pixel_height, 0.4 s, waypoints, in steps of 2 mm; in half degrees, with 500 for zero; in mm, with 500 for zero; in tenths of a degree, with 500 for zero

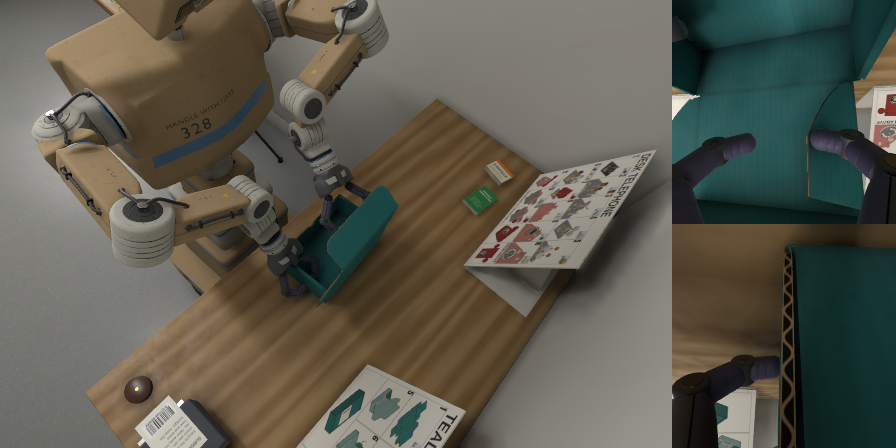R 12 902 299, 52 76 -39, 62 -2 79, 4, tips 0 -9 129, 0 12 129. L 111 775 405, 49 58 -65, 78 4 63, 43, tips 0 30 133, 0 -30 131. Base. Camera 1755, 7 88 47, 100 -8 0

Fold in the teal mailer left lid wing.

R308288421497500496496t500516489i500477483 L345195502500505526501t500501498i500500500 B500500500
